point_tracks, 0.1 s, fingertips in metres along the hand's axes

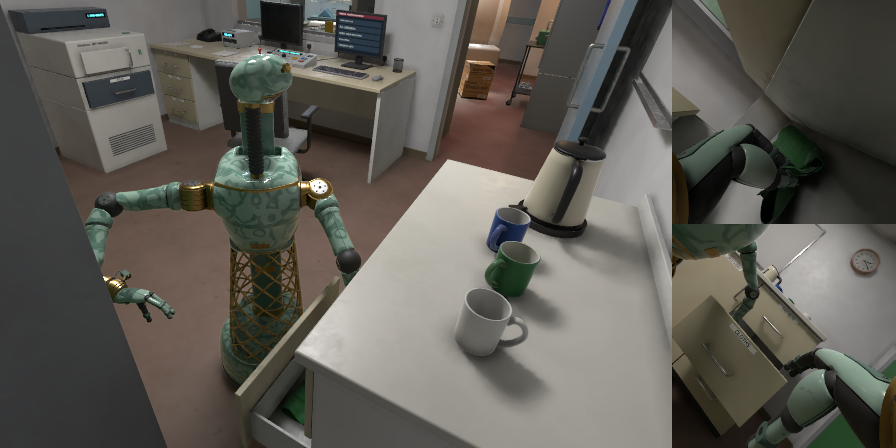R -475 248 1021, 49 80 34, 82 -29 -49, 81, tips 13 -11 103, 18 89 104, 4 89 105. L -40 463 1158, -32 89 32, 55 -10 83, 0, tips 9 -31 106, 15 -41 105, 2 -41 106. Camera 1440, 6 -83 -56
0: (128.2, 281.8, 0.980)
1: (147.6, 318.3, 1.046)
2: (169.8, 311.9, 0.996)
3 thumb: (0.013, -0.011, 0.103)
4 index: (0.018, 0.089, 0.104)
5 middle: (0.004, 0.089, 0.105)
10: (334.4, 343.8, 1.120)
11: (323.9, 373.5, 1.167)
12: (320.1, 376.3, 1.150)
13 thumb: (0.009, -0.031, 0.106)
14 index: (0.015, -0.041, 0.105)
15 middle: (0.002, -0.041, 0.106)

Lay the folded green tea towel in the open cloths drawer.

0: (128.1, 281.9, 0.980)
1: (147.6, 318.4, 1.046)
2: (169.7, 312.0, 0.996)
3 thumb: (0.013, -0.010, 0.103)
4 index: (0.018, 0.090, 0.104)
5 middle: (0.003, 0.089, 0.106)
10: (334.5, 344.1, 1.120)
11: (324.0, 373.8, 1.166)
12: (320.2, 376.6, 1.150)
13 thumb: (0.015, -0.052, 0.098)
14 index: (0.016, -0.029, 0.100)
15 middle: (0.004, -0.034, 0.102)
